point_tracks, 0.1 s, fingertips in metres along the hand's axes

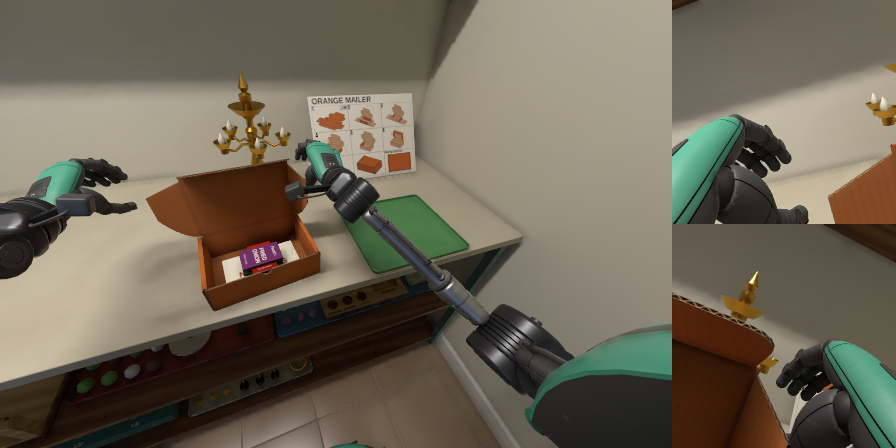R -83 -133 566, -50 5 87, -7 -100 2, 43, tips 15 18 124, 21 76 125, 4 76 125, -12 77 121, -28 79 109. L -402 -62 443, 4 2 100, 41 91 -4, 44, tips 15 -17 125, 21 -76 125, 4 -76 125, -12 -76 122, -27 -79 109. Base. Head -19 33. Camera 1288, 5 -75 -65
0: (323.4, 152.1, 0.462)
1: (301.7, 180.7, 0.566)
2: (299.8, 154.5, 0.567)
3 thumb: (0.015, 0.018, 0.124)
4 index: (0.021, 0.076, 0.125)
5 middle: (0.004, 0.076, 0.125)
6 ring: (-0.012, 0.077, 0.121)
7 little: (-0.028, 0.079, 0.109)
10: (39.3, 176.2, 0.324)
11: (128.4, 205.6, 0.442)
12: (115.8, 174.8, 0.445)
13 thumb: (0.015, -0.017, 0.125)
14 index: (0.021, -0.076, 0.125)
15 middle: (0.004, -0.076, 0.125)
16 ring: (-0.012, -0.076, 0.122)
17 little: (-0.027, -0.079, 0.109)
base: (0.000, 0.000, 0.000)
head: (-0.338, 0.580)

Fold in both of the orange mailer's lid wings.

0: (319.8, 152.0, 0.460)
1: (298.7, 180.5, 0.564)
2: (296.9, 154.4, 0.565)
6 ring: (-0.012, 0.078, 0.121)
10: (67.7, 176.4, 0.338)
11: (139.1, 202.1, 0.459)
12: (124.5, 172.0, 0.456)
13 thumb: (0.015, -0.018, 0.125)
17 little: (-0.027, -0.078, 0.110)
